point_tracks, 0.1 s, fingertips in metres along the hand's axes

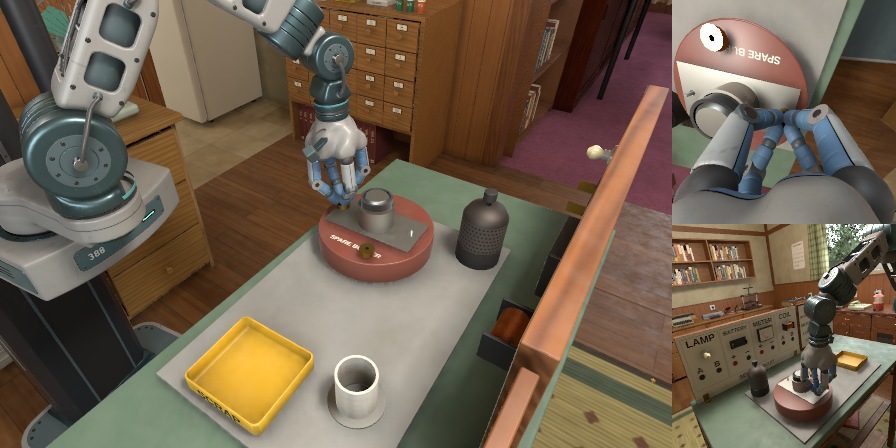R 11 -58 842, 10 81 58, -38 -51 77, 7, tips 0 -13 158, 12 0 157, 0 13 158, -14 0 158. Camera 584, -3 -78 -63
0: (334.1, 135.4, 0.772)
1: (343.3, 196.1, 0.831)
2: (337.9, 189.7, 0.852)
3 thumb: (0.000, -0.013, 0.158)
4 index: (0.012, 0.000, 0.157)
5 middle: (0.000, 0.013, 0.158)
6 ring: (-0.014, 0.000, 0.158)

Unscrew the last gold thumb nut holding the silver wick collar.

0: (334.3, 138.8, 0.775)
1: (345.6, 197.4, 0.838)
2: (335.7, 193.8, 0.852)
3 thumb: (0.000, -0.015, 0.159)
4 index: (0.015, 0.000, 0.159)
5 middle: (0.000, 0.008, 0.155)
6 ring: (-0.010, 0.000, 0.156)
